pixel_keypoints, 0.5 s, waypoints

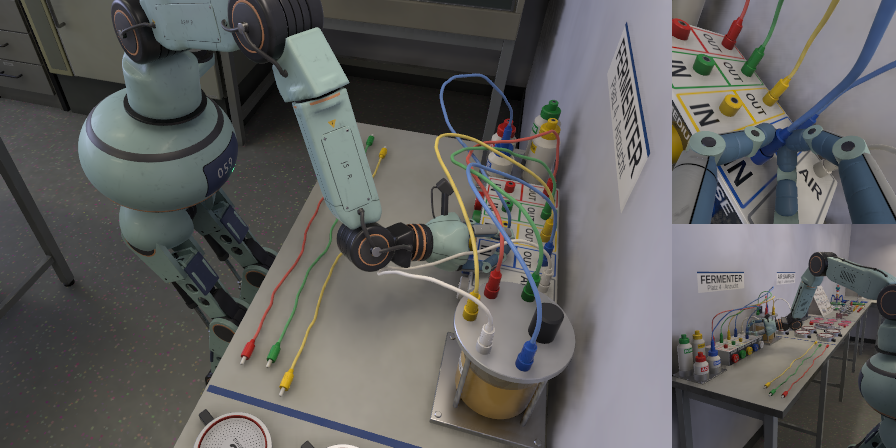R 283 30 905, 95 0 32, 27 54 -80, 6, tips 0 -17 145, 7 6 142, -4 6 143. Base. Camera 756, -1 -72 -69

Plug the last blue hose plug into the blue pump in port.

R604523495659510508675536485t500532478i469480470m530479467
